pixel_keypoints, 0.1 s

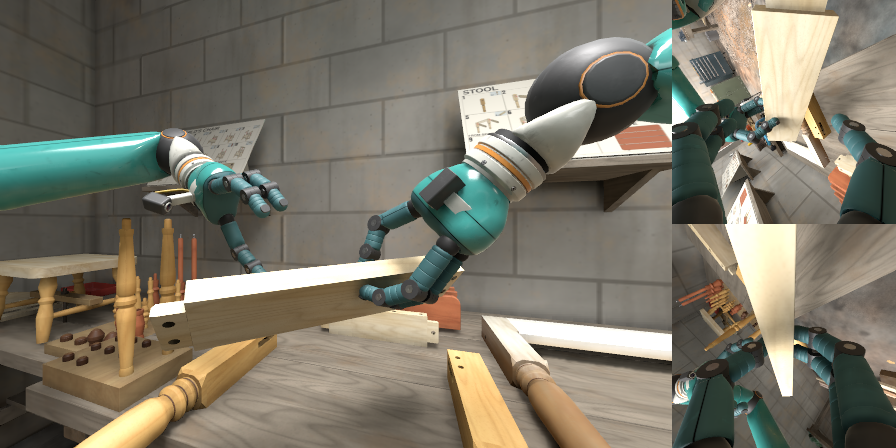R 40 61 275, -64 68 37, 32 66 -68, 16, tips 0 -19 145, 12 14 146, -12 14 146. L -89 23 301, 70 58 -41, -26 75 61, 104, tips 0 61 145, 12 -60 147, -12 -60 147. Base. Head 21 0. Camera 959, 0 -100 0

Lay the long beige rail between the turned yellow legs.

R623466499532569481539591518t500526487i500476489m500475487 L385464476431594475442482461t500500500i500500500m500500500 E499500
